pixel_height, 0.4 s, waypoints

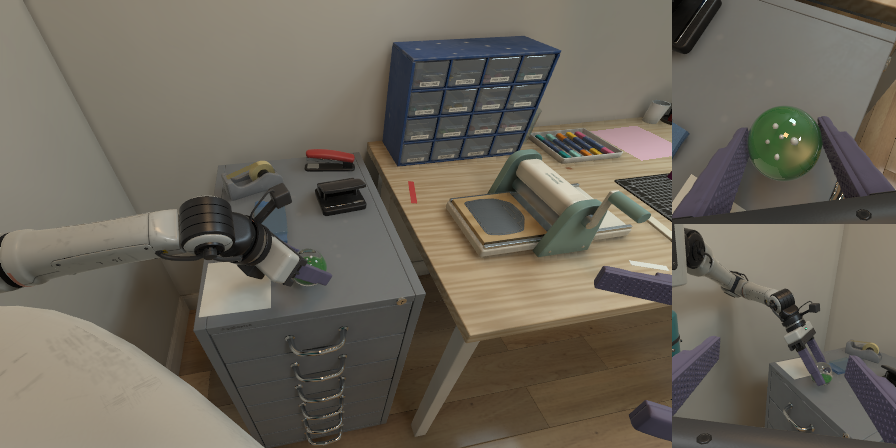R 249 255 141, -92 7 38, 38 6 92, 128. L -49 481 412, 43 80 43, 71 0 -71, 69. Camera 533, 0 67 74, 100 0 0

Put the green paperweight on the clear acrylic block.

R631337277 L290228089500469500490
